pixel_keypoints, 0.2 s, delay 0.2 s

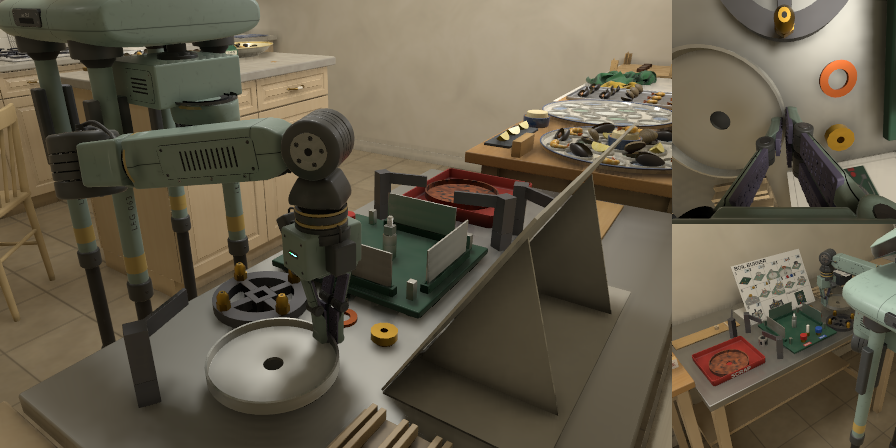R -14 135 697, 2 92 40, 79 -26 56, 3. Base. Camera 445, -2 -92 -40

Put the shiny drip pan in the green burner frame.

R497418476493555480505549476 B500500500
